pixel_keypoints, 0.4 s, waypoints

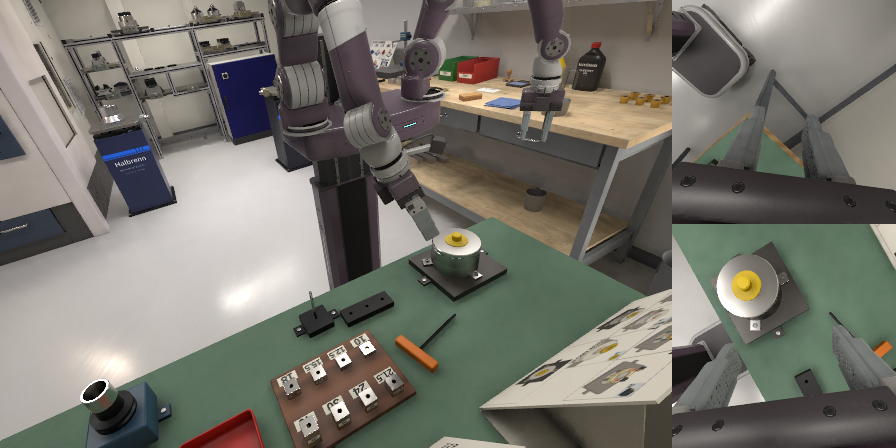R 169 -12 661, 52 68 51, 13 52 -84, 94. L 554 -250 926, 11 83 55, 91 14 -40, 40. Base. Camera 1420, -12 -83 -54

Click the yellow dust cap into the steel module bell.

done
